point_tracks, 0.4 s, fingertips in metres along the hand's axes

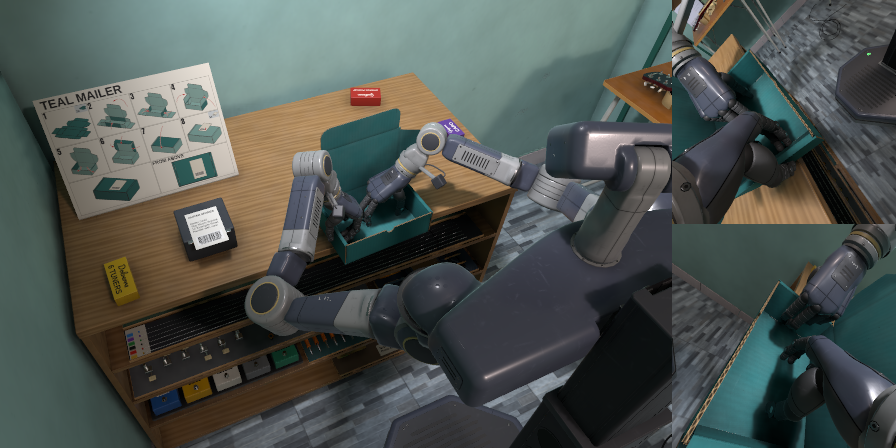R 118 -21 1348, -2 66 75, -93 26 -25, 69, tips 15 5 124, 24 88 125, 6 90 125, -9 41 65, -21 39 58. L 5 29 1276, -25 71 65, -88 10 -45, 21, tips 15 -30 124, 24 -65 125, 6 -66 125, -10 -41 61, -22 -40 56. Base. Camera 1839, 1 -66 -75
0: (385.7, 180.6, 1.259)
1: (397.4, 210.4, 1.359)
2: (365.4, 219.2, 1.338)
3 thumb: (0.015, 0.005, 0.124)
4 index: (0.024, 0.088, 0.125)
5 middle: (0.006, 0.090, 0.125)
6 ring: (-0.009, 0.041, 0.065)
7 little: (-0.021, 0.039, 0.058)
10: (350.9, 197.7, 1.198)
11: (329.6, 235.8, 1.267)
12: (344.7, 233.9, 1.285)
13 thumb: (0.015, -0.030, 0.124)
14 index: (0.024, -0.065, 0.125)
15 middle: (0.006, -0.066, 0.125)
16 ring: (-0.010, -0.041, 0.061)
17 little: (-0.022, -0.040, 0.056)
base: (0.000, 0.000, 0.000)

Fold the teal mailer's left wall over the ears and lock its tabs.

0: (384.9, 184.3, 1.268)
1: (397.8, 213.3, 1.368)
2: (366.0, 222.7, 1.348)
3 thumb: (0.015, 0.006, 0.124)
4 index: (0.024, 0.089, 0.125)
5 middle: (0.006, 0.089, 0.126)
6 ring: (-0.010, 0.041, 0.065)
10: (348.2, 198.5, 1.197)
11: (331.5, 236.0, 1.272)
12: (338.9, 235.0, 1.281)
13 thumb: (0.018, -0.058, 0.113)
14 index: (0.022, -0.050, 0.120)
15 middle: (0.006, -0.050, 0.119)
16 ring: (-0.010, -0.042, 0.057)
17 little: (-0.021, -0.041, 0.053)
